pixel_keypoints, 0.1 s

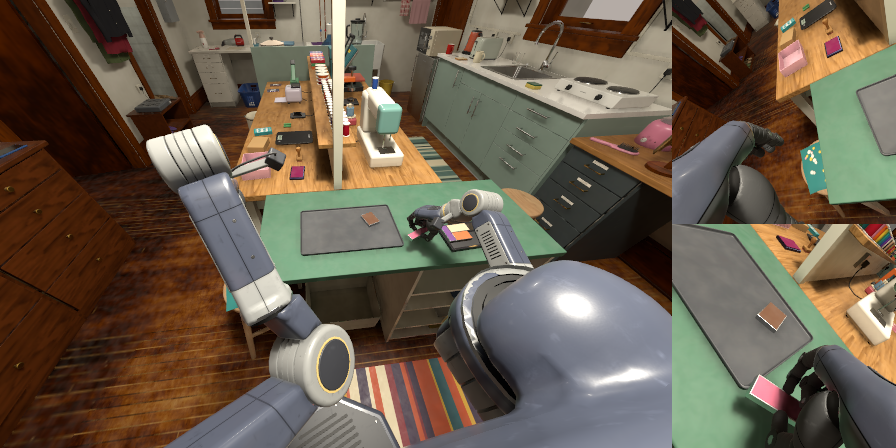R 275 33 747, 0 70 71, -51 -62 60, 10, tips 18 29 107, 19 63 108, 6 45 63, -10 42 56, -22 42 51. L -208 -7 489, 0 70 71, 45 63 -63, 96, tips 15 12 123, 21 -106 124, 4 -106 125, -13 -107 122, -28 -104 102. Camera 616, 0 -70 -71

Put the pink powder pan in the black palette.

R613475502601518505598512498t500512494i502486493m500500500r500500500l501500500 L385423500410520500400471500
